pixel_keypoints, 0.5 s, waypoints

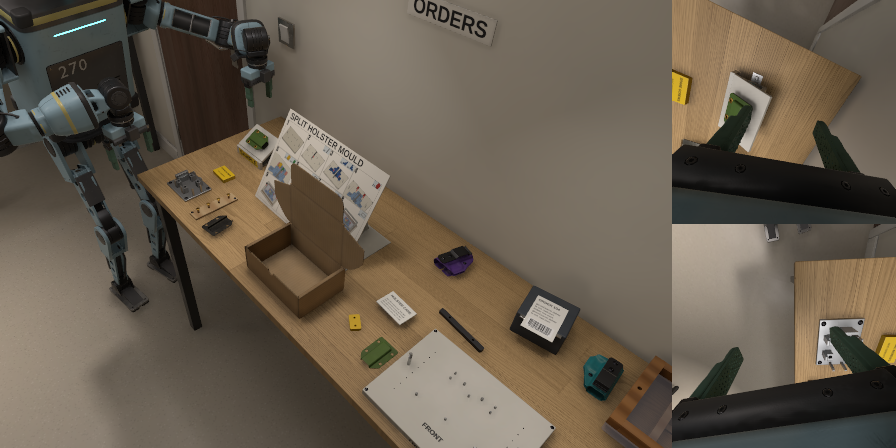R -610 -203 1504, -3 73 68, 61 -53 60, 110. L -262 -432 1722, -3 73 68, 62 -52 59, 78. Base. Camera 1881, 3 -73 -68

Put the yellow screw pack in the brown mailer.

R288346500 L390327447407367449379384450
